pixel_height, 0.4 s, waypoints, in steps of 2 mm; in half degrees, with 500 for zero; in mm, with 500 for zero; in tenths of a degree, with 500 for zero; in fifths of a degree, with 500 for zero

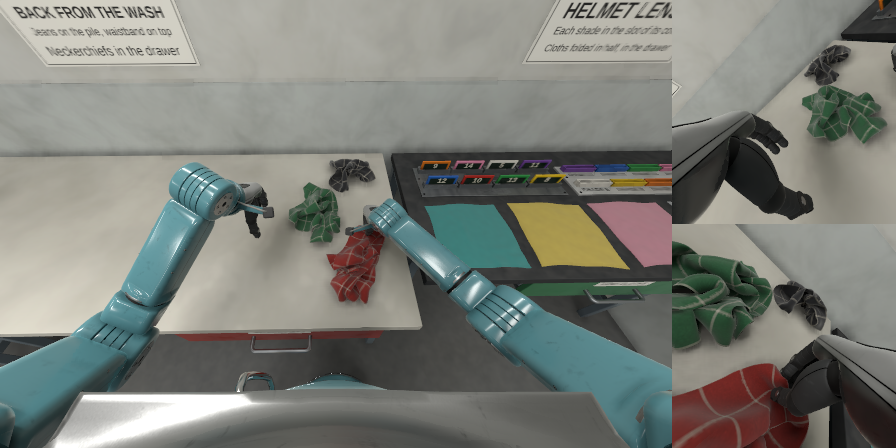R 101 600 439, -1 100 0, 0 0 100, 0, tips 16 43 122, 20 56 124, 5 53 123. L -186 441 361, 0 100 1, 4 1 -100, 69, tips 15 -5 124, 21 -89 125, 4 -90 125. Base. Head 0 52. Camera 1434, 0 79 62, 100 0 0

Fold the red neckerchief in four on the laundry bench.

R367232414498500499500t503524488i500484493m500496499 L259218496500500500501t500500500i500500500m500500500 B500501500
